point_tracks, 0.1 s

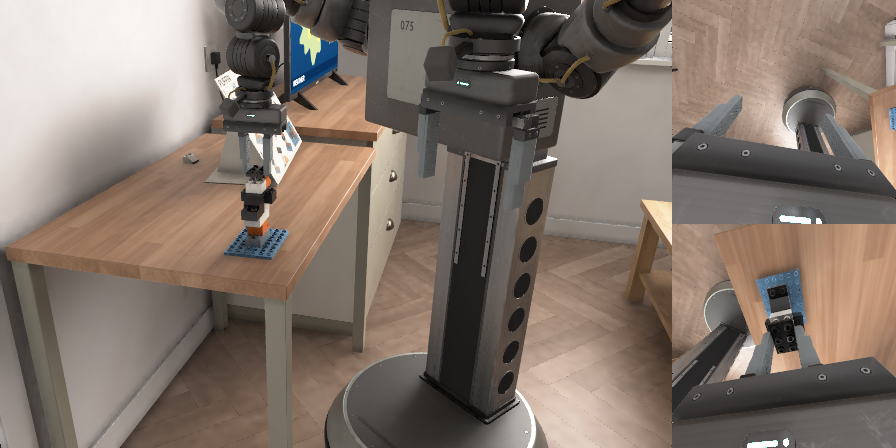R -153 -110 1142, -2 92 40, -98 -9 16, 31. L 143 -47 643, -2 92 40, -62 -32 72, 110. Base. Camera 516, 2 -92 -40
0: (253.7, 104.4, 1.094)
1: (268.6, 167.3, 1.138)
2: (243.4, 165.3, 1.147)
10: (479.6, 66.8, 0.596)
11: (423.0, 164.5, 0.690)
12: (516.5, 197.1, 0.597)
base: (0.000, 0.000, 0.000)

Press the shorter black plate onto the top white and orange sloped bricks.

0: (253.1, 107.4, 1.094)
1: (260.6, 169.6, 1.141)
2: (250.2, 168.8, 1.144)
10: (479.2, 66.6, 0.596)
11: (422.7, 164.3, 0.690)
12: (516.2, 196.9, 0.597)
